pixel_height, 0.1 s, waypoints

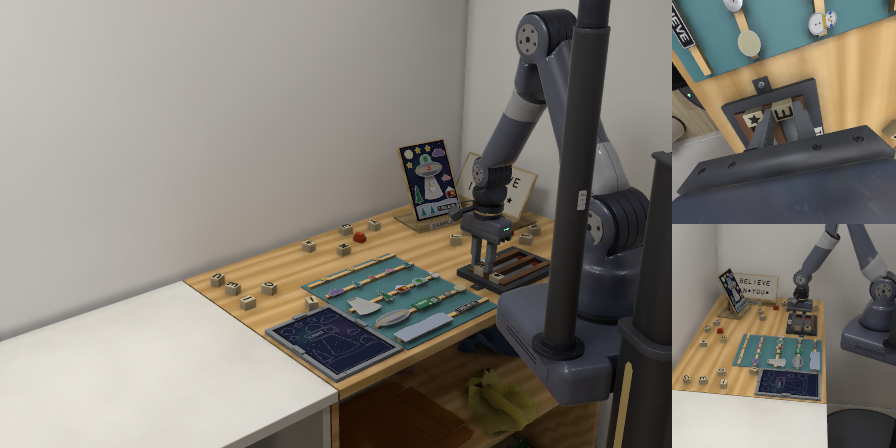R 321 805 1645, -4 100 0, -63 -2 77, 28. Base. Camera 844, -1 39 92, 100 1 0

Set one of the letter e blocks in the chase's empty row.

R480265036498500499492 B500500500
